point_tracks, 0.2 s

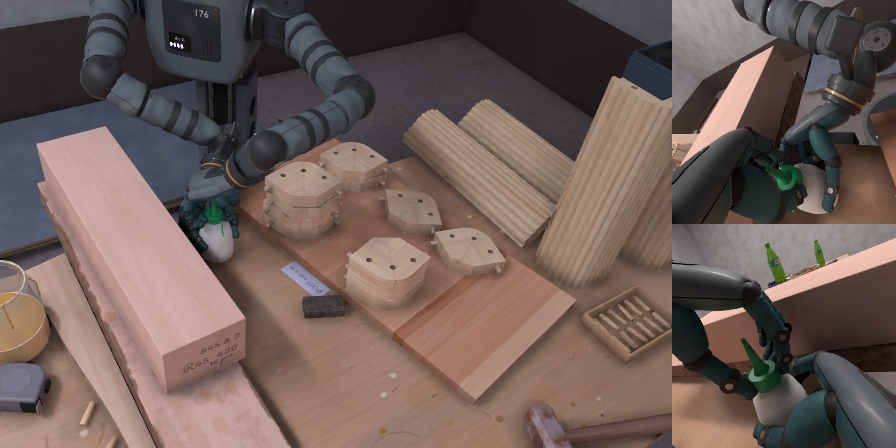R -226 30 1242, 42 89 -17, -83 30 -48, 49, tips 28 14 124, 24 76 125, 7 79 124, -10 43 56, -22 42 51. L -222 -14 1201, -10 73 68, 94 28 -17, 19, tips 27 -31 124, 19 -69 126, 4 -61 124, -13 -60 121, -28 -63 110. Camera 921, 10 -74 -67
0: (190.8, 182.9, 1.262)
1: (231.8, 233.2, 1.258)
2: (198.6, 244.7, 1.225)
3: (0.028, 0.014, 0.124)
4: (0.024, 0.076, 0.125)
5: (0.007, 0.079, 0.124)
6: (-0.010, 0.043, 0.056)
7: (-0.022, 0.042, 0.051)
10: (211.6, 163.5, 1.120)
11: (223.3, 218.5, 1.198)
12: (203.6, 212.4, 1.205)
13: (0.027, -0.031, 0.124)
14: (0.019, -0.069, 0.126)
15: (0.004, -0.061, 0.124)
16: (-0.013, -0.060, 0.121)
17: (-0.028, -0.063, 0.110)

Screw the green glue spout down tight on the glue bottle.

0: (191.1, 185.5, 1.271)
1: (229.3, 236.2, 1.267)
2: (203.7, 245.8, 1.241)
3: (0.019, 0.045, 0.116)
4: (0.022, 0.059, 0.122)
5: (0.006, 0.062, 0.121)
6: (-0.011, 0.042, 0.056)
10: (211.9, 164.3, 1.120)
11: (219.3, 218.4, 1.198)
12: (207.4, 214.5, 1.202)
13: (0.008, -0.057, 0.112)
14: (0.020, -0.045, 0.118)
15: (0.004, -0.056, 0.122)
16: (-0.013, -0.061, 0.121)
